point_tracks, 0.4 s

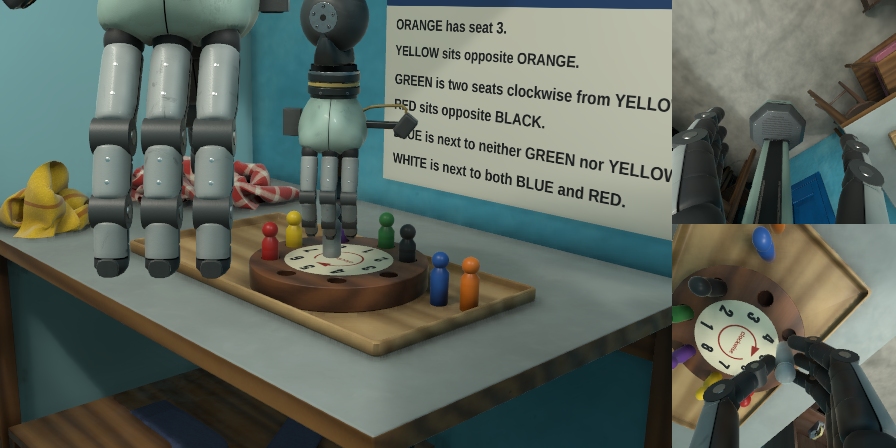R -4 -4 1022, -1 97 25, -11 25 -96, 18, tips 0 -18 144, 23 13 146, 0 18 147, -23 13 146. L -78 -10 462, -1 97 25, 1 -25 97, 126, tips 0 76 145, 23 -74 147, 0 -74 147, -23 -74 147. Camera 359, 1 -97 -25
0: (332.5, 117.9, 0.992)
1: (333.1, 215.9, 1.040)
2: (329.4, 223.8, 1.004)
3: (0.000, -0.018, 0.144)
4: (0.023, 0.013, 0.146)
5: (0.000, 0.018, 0.147)
6: (-0.023, 0.013, 0.146)
10: (180.5, -30.4, 0.433)
11: (209.3, 177.4, 0.533)
12: (161.1, 240.7, 0.391)
13: (0.000, 0.076, 0.145)
14: (0.023, -0.074, 0.147)
15: (0.000, -0.074, 0.147)
16: (-0.023, -0.074, 0.147)

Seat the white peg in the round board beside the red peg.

0: (288.8, 128.7, 1.014)
1: (288.6, 225.5, 1.055)
2: (287.3, 230.5, 1.033)
3: (0.000, -0.015, 0.144)
5: (0.000, 0.014, 0.145)
10: (180.7, -30.7, 0.432)
11: (209.4, 177.2, 0.533)
12: (161.6, 240.6, 0.391)
